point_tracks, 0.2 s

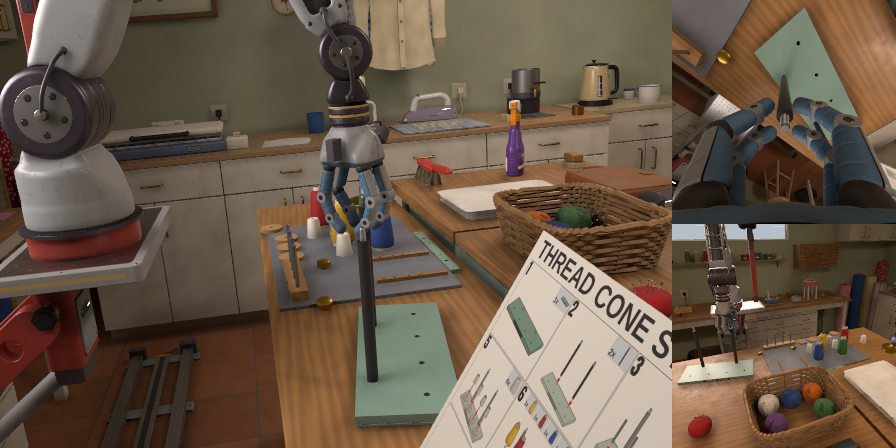R 33 -3 953, 8 96 27, 79 10 -60, 20, tips 19 -17 147, 18 18 146, -18 17 147, -18 -17 146. Base. Camera 458, -8 -96 -27
0: (350.5, 143.1, 0.921)
1: (346.0, 219.9, 0.965)
2: (367.1, 222.4, 0.941)
3: (0.019, -0.017, 0.147)
4: (0.018, 0.018, 0.146)
5: (-0.018, 0.017, 0.147)
6: (-0.018, -0.017, 0.146)
base: (0.000, 0.000, 0.000)

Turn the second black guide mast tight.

0: (357.0, 143.7, 0.917)
1: (349.8, 222.6, 0.952)
2: (375.8, 221.2, 0.948)
4: (0.018, 0.019, 0.146)
